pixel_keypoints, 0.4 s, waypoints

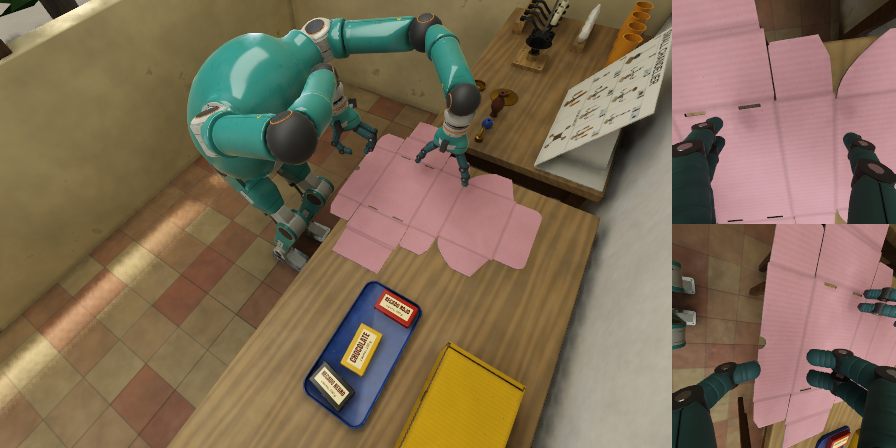R 69 -211 972, 43 62 65, 84 0 -54, 44, tips 0 -32 131, 12 29 130, -12 29 130. L 304 -158 952, 6 53 85, 73 55 -40, 126, tips 0 75 145, 12 -74 147, -12 -74 147. Base. Camera 785, -6 -53 -84

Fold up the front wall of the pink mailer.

R510350547517400543535399531t500499499i500502501m500502501 L614389508629449512581420502 B500500500
